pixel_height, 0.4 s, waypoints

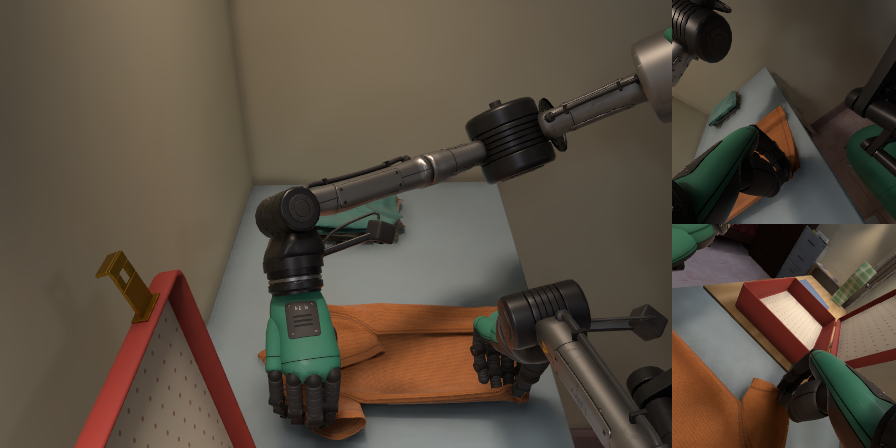R -43 581 549, 0 100 0, 15 0 -99, 0, tips 14 46 121, 17 58 126, 4 54 124, -13 50 122, -28 52 110. L 185 594 585, 0 100 0, -6 0 -100, 0, tips 12 -46 122, 17 -55 125, 3 -56 126, -12 -49 122, -27 -51 110. Base. Camera 630, -3 53 85, 100 5 0

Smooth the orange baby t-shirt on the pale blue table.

R323394064497504500501t505521489i502480492m501494497r500501500l500501500 L520381040500500500500t507476488i502518493m501510495r500500500 B500500500
